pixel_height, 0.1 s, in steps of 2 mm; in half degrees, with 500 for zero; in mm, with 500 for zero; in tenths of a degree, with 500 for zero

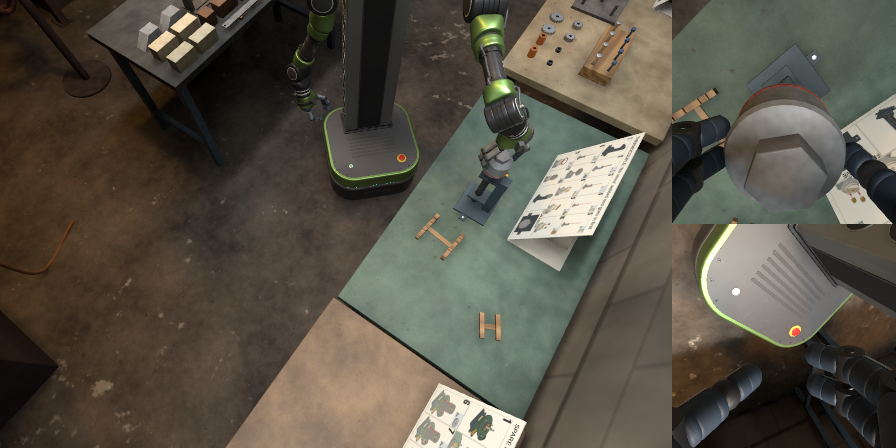R -82 1397 1138, 52 84 13, 44 -40 80, 29, tips 0 -24 145, 12 23 147, -12 23 146. L 467 1025 651, 0 100 0, 98 0 18, 73, tips 0 46 145, 12 -44 147, -12 -45 147. Base. Camera 2042, -2 92 40, 100 2 0

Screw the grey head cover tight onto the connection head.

R322111322500500500499i500500500m500500500 L499159508500500500508t500504500i500496500m500496500 B500500500
